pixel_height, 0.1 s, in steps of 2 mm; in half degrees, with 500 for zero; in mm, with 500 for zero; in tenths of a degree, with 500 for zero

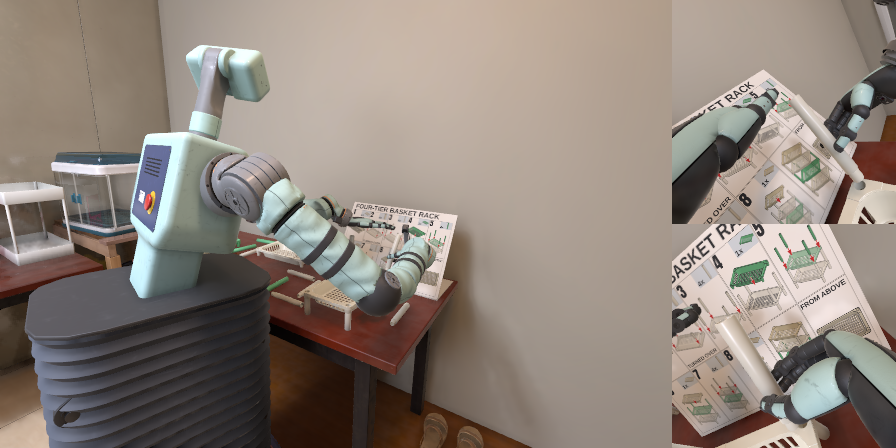R 195 361 1013, -61 30 73, 78 37 51, 12, tips 13 25 105, 20 49 106, 6 49 106. L 135 322 1053, 44 88 -18, -88 37 -30, 24, tips 47 -87 62, 22 -118 84, 3 -129 86. Base. Camera 1109, 0 24 97, 100 -2 0

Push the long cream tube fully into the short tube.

R393259371500501501488t501518494i499492497m499491496 L385242398518501498500t501500500i500498497m500500500 B500500500
